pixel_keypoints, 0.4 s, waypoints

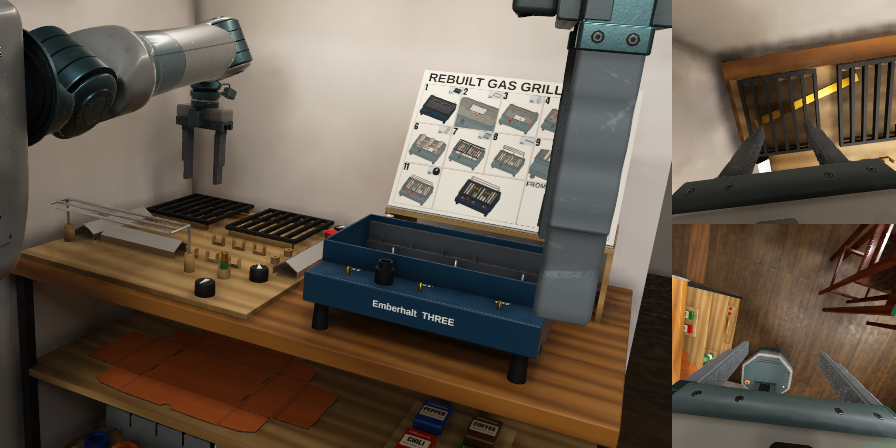R 124 15 370, -8 96 27, -29 24 -93, 128. L -319 -114 1611, -9 96 27, 91 19 -38, 73. Base. Camera 468, 8 -96 -27

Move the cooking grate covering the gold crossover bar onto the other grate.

R765202498722494498726610498 L367397515382474515351465514 B500500500
